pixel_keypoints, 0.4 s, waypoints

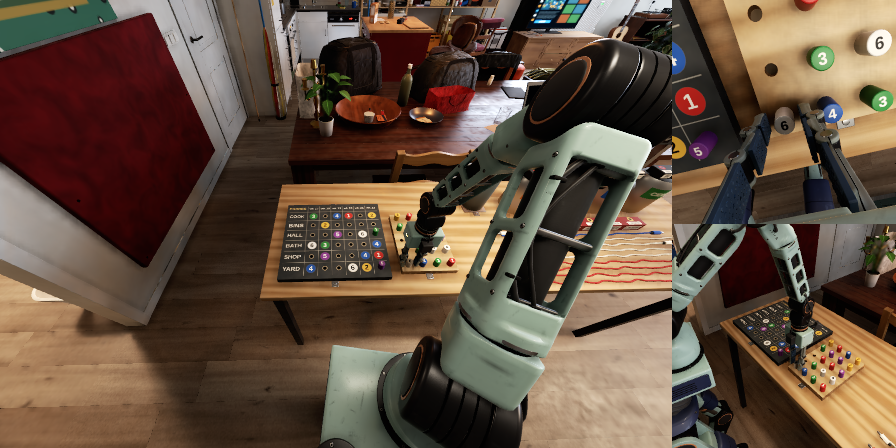R 260 129 785, 0 65 76, 100 -2 1, 36. Base. Camera 1536, 0 -64 -77

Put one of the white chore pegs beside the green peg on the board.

R582523499568554500577553499 B500500500
